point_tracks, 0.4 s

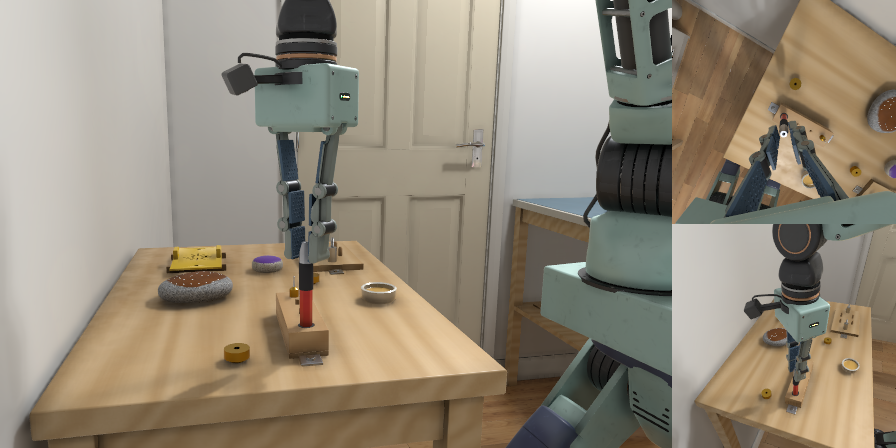R -32 18 594, -1 98 17, -83 -10 55, 19. Base. Camera 1091, 1 -98 -18
0: (305.5, 127.9, 0.573)
1: (320.5, 241.7, 0.583)
2: (291.6, 237.4, 0.605)
base: (0.000, 0.000, 0.000)

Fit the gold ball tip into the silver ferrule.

0: (305.5, 122.6, 0.572)
1: (323.8, 236.7, 0.582)
2: (288.4, 232.5, 0.604)
